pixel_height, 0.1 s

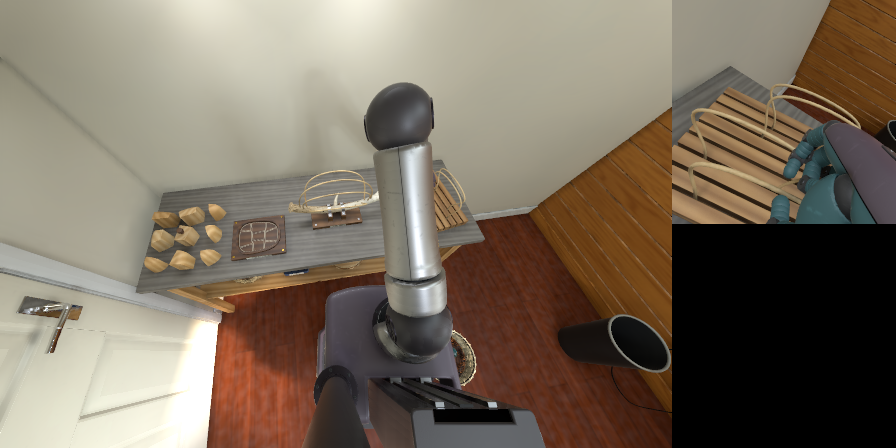R 307 687 575, -11 96 24, 95 4 30, 9, tips 18 30 106, 18 64 108, 6 44 74, -10 40 66, -22 39 59. Base. Head 0 60. Camera 864, 0 87 50, 100 0 0

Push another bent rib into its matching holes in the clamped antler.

R412186164500500500499t500499500i500500500m500500500r500500500l501501499 B500500500
